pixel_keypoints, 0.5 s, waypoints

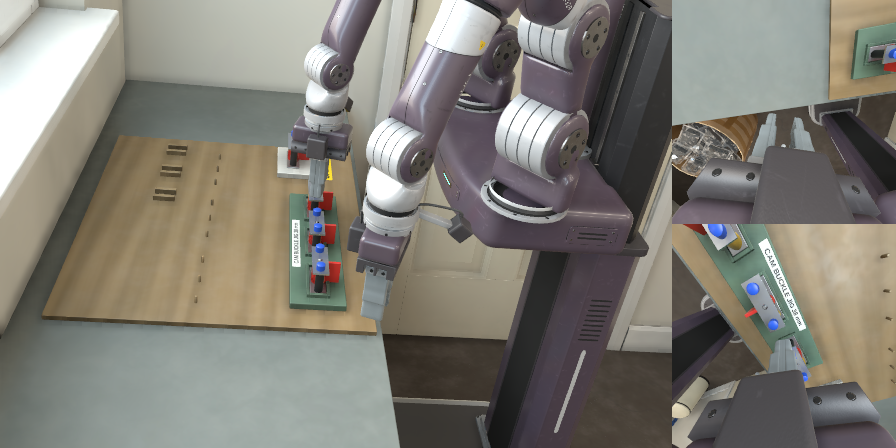R -33 -63 1372, -10 85 52, -97 -19 14, 0. L 53 103 1027, -11 85 52, 29 -48 83, 24. Base. Camera 759, 11 -85 -52

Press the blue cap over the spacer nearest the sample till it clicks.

R486358526485450525474447525 L552500501544602500534628500 B500500500
